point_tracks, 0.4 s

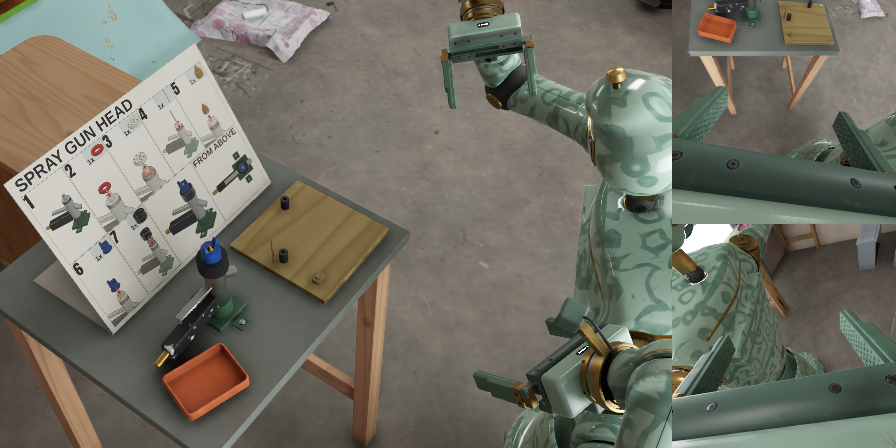R 238 -200 1249, 5 95 -31, -97 12 21, 110. L 215 150 944, -48 -2 88, 79 -45 42, 110. Base. Camera 1125, 1 -66 -75
0: (482.5, 24.1, 1.286)
1: (534.1, 86.2, 1.235)
2: (448.2, 99.0, 1.262)
10: (599.7, 371.3, 0.839)
11: (558.7, 324.1, 0.971)
12: (480.8, 382.6, 0.917)
base: (0.000, 0.000, 0.000)

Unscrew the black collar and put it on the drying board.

0: (482.2, 24.2, 1.284)
1: (533.7, 86.3, 1.234)
2: (447.9, 99.2, 1.261)
10: (598.3, 372.8, 0.838)
11: (557.5, 325.2, 0.971)
12: (479.5, 383.9, 0.917)
base: (0.026, 0.032, 0.000)
